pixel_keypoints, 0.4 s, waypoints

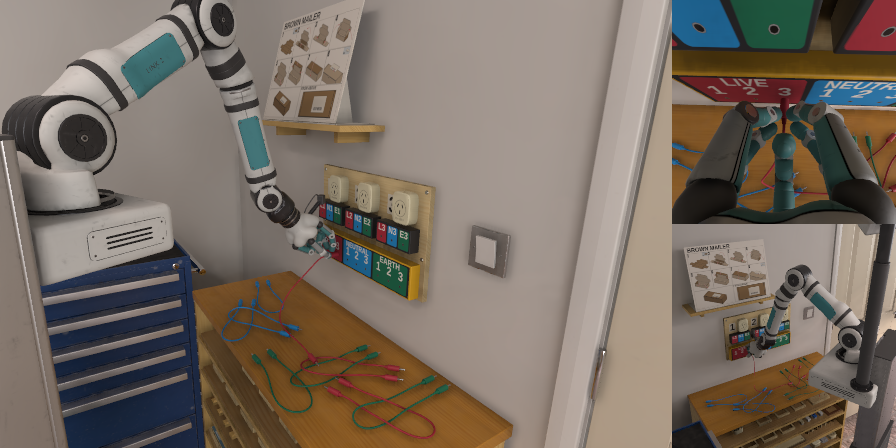R -31 77 1197, 57 59 58, -15 76 -63, 21, tips 0 -18 147, 17 -6 147, 9 13 147, 12 -17 94, -16 -5 146. Camera 593, 2 -97 -26

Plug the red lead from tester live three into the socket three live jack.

R449480474476516473473532471i500500500m500500500r500500500l500501499
